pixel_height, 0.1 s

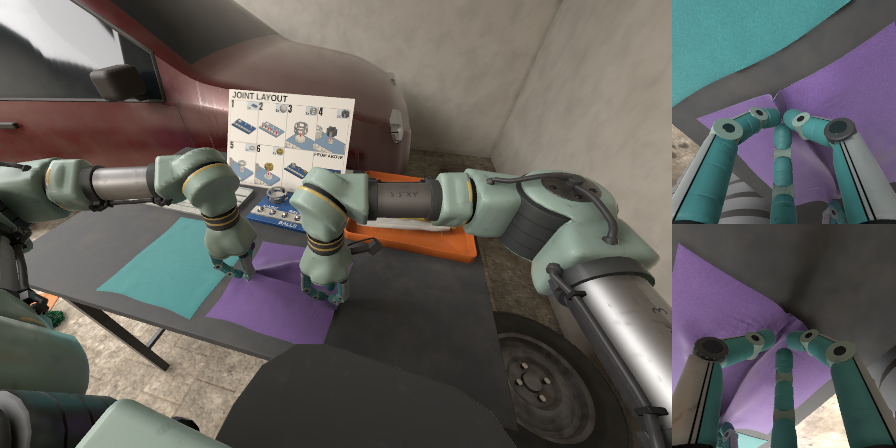R -16 446 281, 0 100 0, -26 0 -97, 11, tips 0 -18 145, 10 5 147, -10 6 147. L -203 446 337, 0 100 0, 26 0 97, 4, tips 0 8 147, 9 -6 147, -9 -7 147. Base. Head 18 42. Camera 483, 0 67 74, 100 0 0

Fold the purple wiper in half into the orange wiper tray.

R327292037500500500511t500482502i500500500m500500500 L243270037500500500496t500496498i499502500m500502499 B500500500
